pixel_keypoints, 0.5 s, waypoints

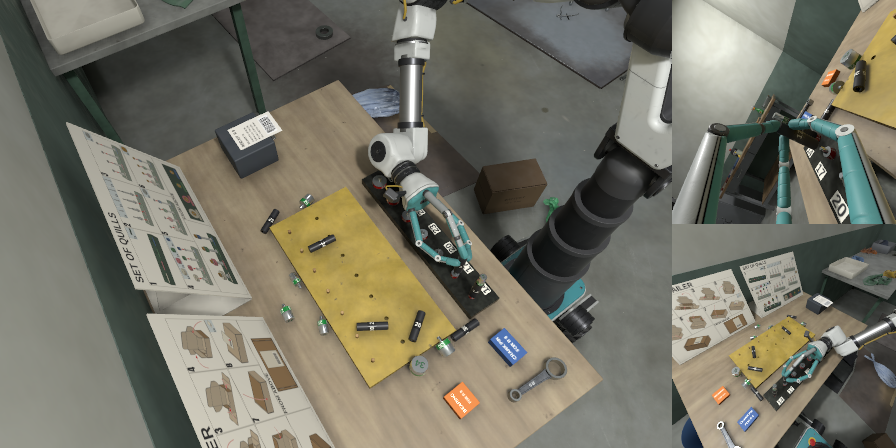R 251 65 919, 45 79 -42, 3 46 89, 13, tips 0 -11 198, 12 7 199, -11 7 200. Base. Camera 946, -4 -49 -87

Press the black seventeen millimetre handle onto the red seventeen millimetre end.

R591481509624548520621553508t500507498i482493494m518493493 B500500500
